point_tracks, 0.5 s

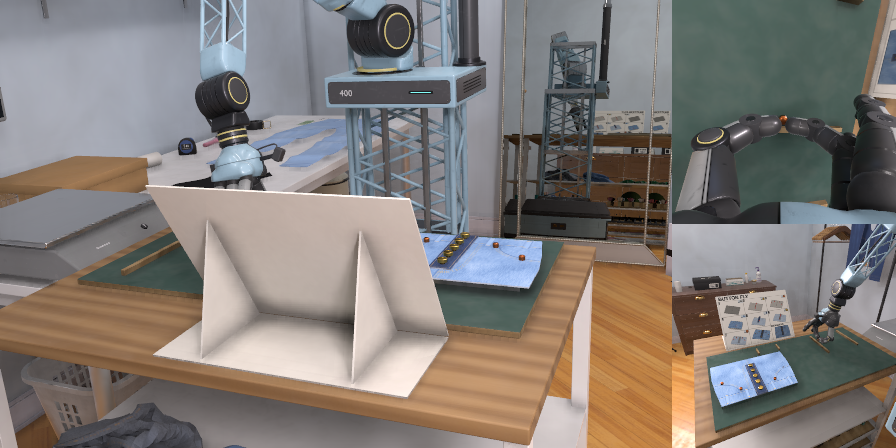R -161 15 1509, 23 97 4, -41 13 -90, 4, tips 0 -16 159, 30 99 175, 0 12 160, -30 99 175. Base. Camera 520, -7 -95 -29
0: (240.3, 172.0, 1.504)
1: (257.4, 229.7, 1.519)
2: (251.4, 231.3, 1.498)
3: (0.000, -0.016, 0.159)
4: (0.030, 0.099, 0.175)
5: (0.000, 0.012, 0.160)
6: (-0.030, 0.099, 0.175)
base: (0.000, 0.000, 0.000)

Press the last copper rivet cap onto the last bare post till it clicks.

0: (318.3, 169.0, 1.490)
1: (334.3, 227.4, 1.503)
2: (329.9, 228.8, 1.486)
3: (0.000, -0.006, 0.153)
5: (0.000, -0.001, 0.152)
